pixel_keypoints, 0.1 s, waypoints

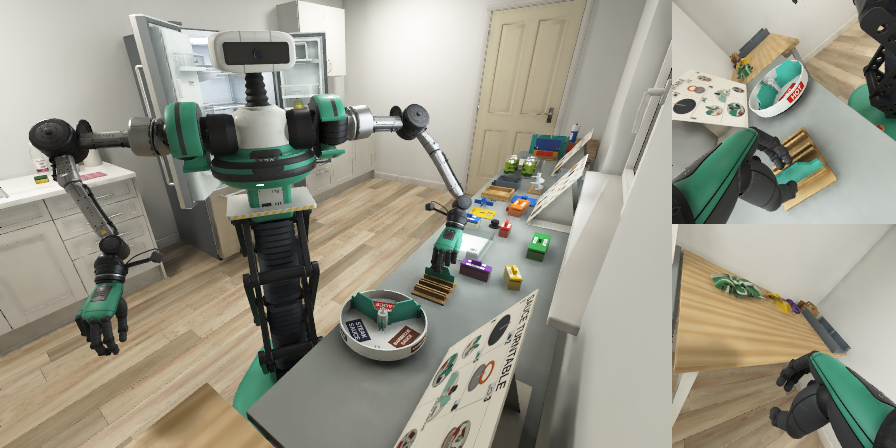R -503 272 721, 6 96 26, 10 26 -96, 29, tips 15 25 124, 23 69 125, 7 69 126, -10 40 66, -22 39 60. L 352 143 1066, 4 90 43, 60 -37 71, 22, tips 15 -28 125, 23 -65 126, 6 -65 125, -10 -40 66, -22 -39 60. Base. Camera 674, -4 -90 -43

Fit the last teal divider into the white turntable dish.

R268605500287666495276684504t500501500m500500500r500500500l501501498 L606515499604558496601565503t500495500i500506500m500505500r500499499l501500499 B500500500
